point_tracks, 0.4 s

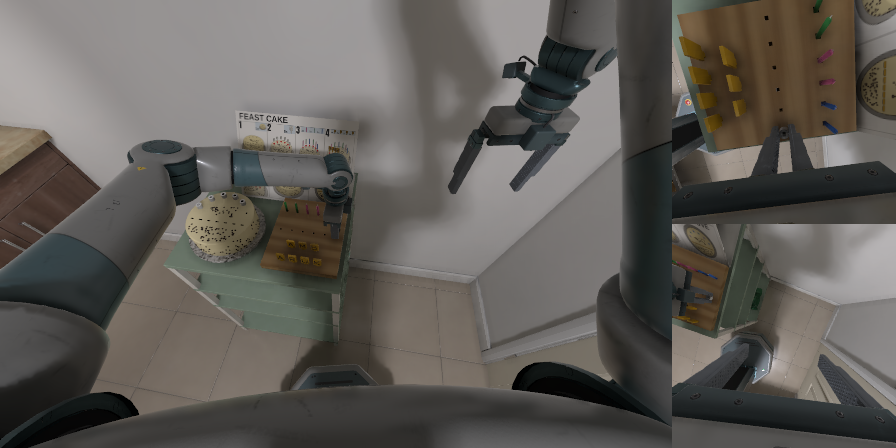R 322 -84 532, 0 59 81, 100 -4 3, 128. L -1 26 802, 0 58 81, 16 -80 58, 17. Base. Camera 713, 0 -59 -81
0: (517.7, 135.2, 0.435)
1: (450.7, 185.5, 0.529)
2: (517.8, 182.8, 0.534)
10: (334.7, 207.7, 0.705)
11: (335.6, 226.5, 0.813)
12: (333.8, 235.8, 0.792)
base: (0.000, 0.000, 0.000)

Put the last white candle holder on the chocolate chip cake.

0: (517.8, 135.3, 0.435)
1: (450.8, 185.6, 0.529)
2: (518.0, 182.9, 0.534)
10: (319.9, 192.6, 0.666)
11: (322.3, 216.7, 0.769)
12: (321.1, 221.8, 0.758)
